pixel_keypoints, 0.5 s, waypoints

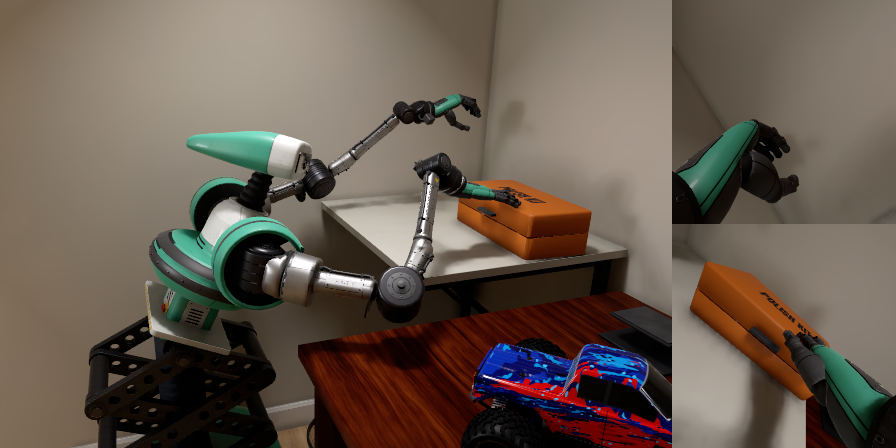R 360 -1 1412, 25 89 39, 89 -37 28, 32, tips 56 104 74, 27 146 94, 4 156 96, -18 147 94, -40 123 85. L 416 -319 1730, 76 47 45, -58 80 15, 35, tips 15 -22 124, 22 -72 125, 4 -72 125, -13 -72 122, -28 -74 109. Base. Camera 498, 1 -95 -31

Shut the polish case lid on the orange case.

R636441505635509505647503502t500500501i500492509m500495507r501494507l501500500 L608313500630355500638337501m500500500r500500500l500500500 B500500500
